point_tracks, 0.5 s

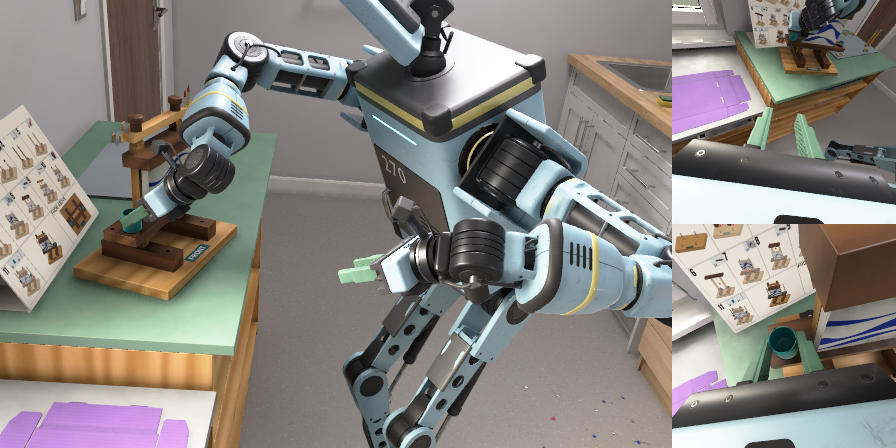R -391 -15 1302, -79 40 47, 30 -41 86, 35. L 29 70 1013, -75 16 64, 57 -33 75, 32. Base. Camera 765, 8 -89 -45
0: (175.1, 189.1, 1.246)
1: (125.3, 221.3, 1.278)
2: (141.1, 209.9, 1.326)
10: (420.4, 259.6, 0.936)
11: (363.2, 263.2, 1.032)
12: (344.5, 276.5, 0.993)
base: (0.000, 0.000, 0.000)

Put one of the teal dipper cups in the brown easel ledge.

0: (175.2, 194.5, 1.251)
1: (126.2, 225.9, 1.285)
2: (140.7, 215.3, 1.329)
10: (420.5, 259.6, 0.936)
11: (363.2, 263.3, 1.032)
12: (344.5, 276.5, 0.993)
